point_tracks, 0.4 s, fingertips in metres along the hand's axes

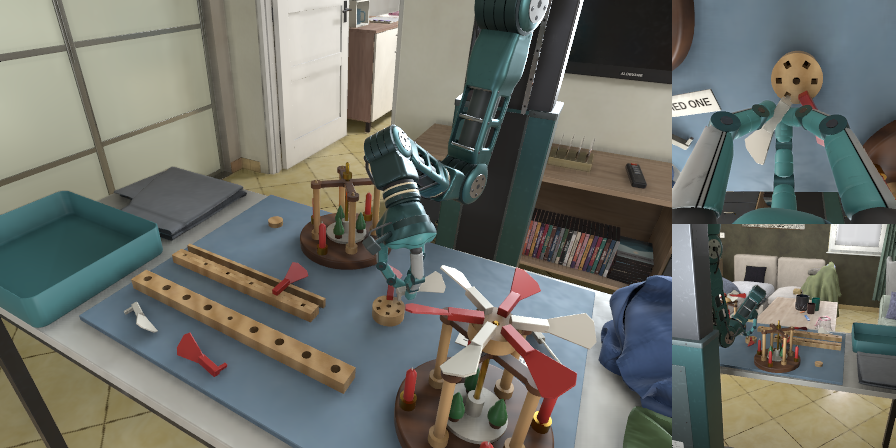R 124 108 784, 7 90 43, -29 -40 87, 3, tips 0 -18 156, 5 3 150, -5 3 150. Base. Camera 566, 1 -86 -52
0: (404.4, 223.3, 0.732)
1: (407.2, 287.0, 0.774)
2: (401.7, 280.3, 0.794)
3 thumb: (0.000, -0.018, 0.156)
4 index: (0.005, 0.003, 0.150)
5 middle: (-0.005, 0.003, 0.150)
base: (0.000, 0.000, 0.000)

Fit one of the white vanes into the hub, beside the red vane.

0: (403.1, 222.5, 0.747)
1: (412.0, 293.0, 0.760)
2: (396.3, 277.5, 0.817)
3 thumb: (0.000, 0.024, 0.127)
4 index: (-0.029, -0.017, 0.116)
5 middle: (0.029, -0.017, 0.116)
